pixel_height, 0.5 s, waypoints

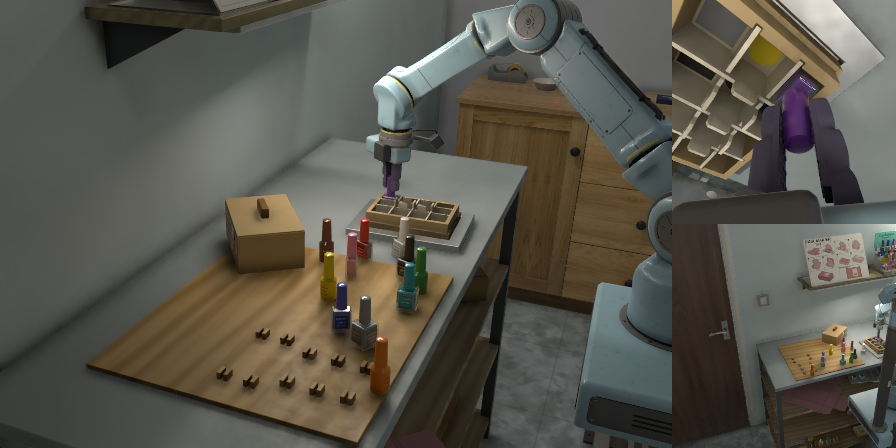R 130 556 1452, 0 100 0, -53 0 85, 16. Base. Camera 634, 1 41 91, 100 -2 0

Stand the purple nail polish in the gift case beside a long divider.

R392183078500500500515 B500500500
